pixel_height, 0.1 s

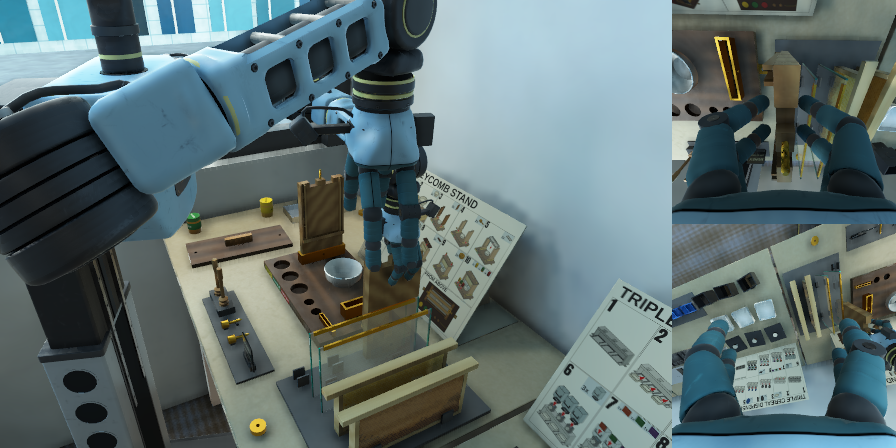R 45 250 457, 0 100 0, -15 0 99, 112, tips 19 -66 131, 19 66 131, -19 66 131, -19 -66 131. L 110 510 749, 0 100 0, 45 0 -89, 29, tips 19 22 131, 19 -23 131, -19 -23 131, -19 23 131. Base. Camera 717, 0 48 88, 100 0 0

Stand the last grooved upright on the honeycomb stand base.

R376224467500500500500 L393272202500500500481t500491500i500510500m500510500r500489500
